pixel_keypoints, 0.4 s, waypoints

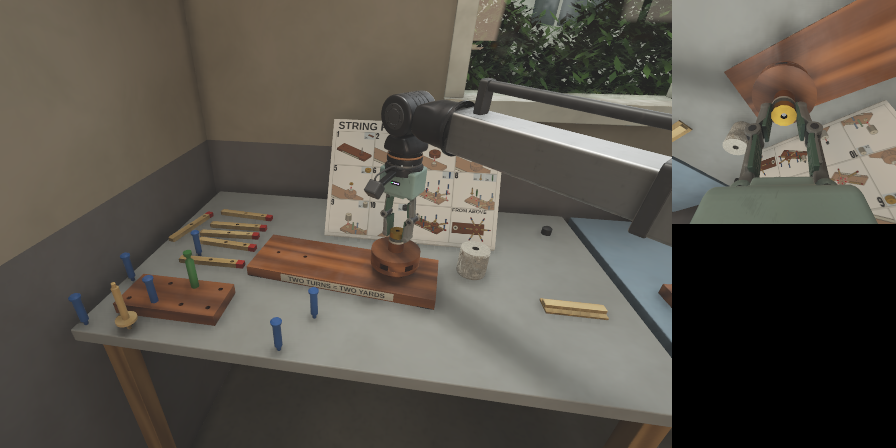R 123 13 729, 0 87 49, -79 -30 54, 30. Base. Camera 494, 0 -87 -49

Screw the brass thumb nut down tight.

R566424500564516494558500505
